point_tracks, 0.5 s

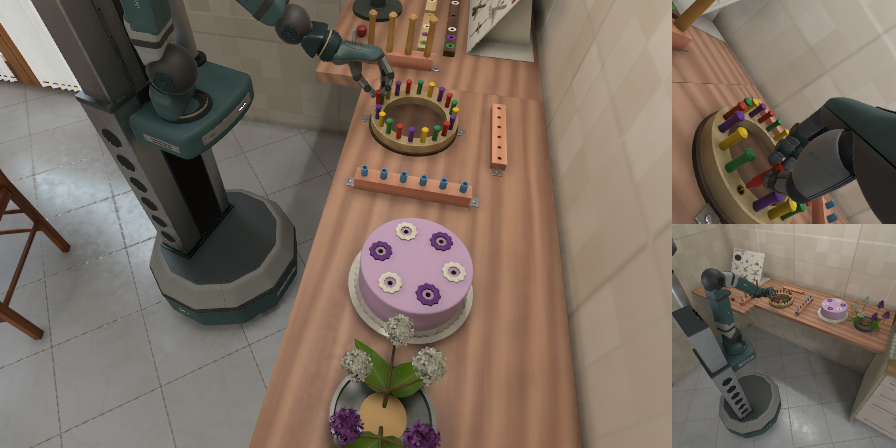R 97 -310 954, 40 68 61, 92 -27 -29, 7, tips 15 34 124, 21 55 125, 4 57 125. Base. Camera 1537, 0 -60 -80
0: (358.4, 39.2, 0.880)
1: (371.7, 91.0, 0.958)
2: (382.7, 86.8, 0.950)
3: (0.015, 0.034, 0.124)
4: (0.021, 0.055, 0.125)
5: (0.004, 0.057, 0.125)
base: (0.000, 0.000, 0.000)

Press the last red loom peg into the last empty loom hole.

0: (361.4, 41.5, 0.886)
1: (373.6, 93.0, 0.963)
2: (381.9, 90.1, 0.958)
3: (0.015, 0.042, 0.122)
4: (0.021, 0.051, 0.124)
5: (0.005, 0.054, 0.123)
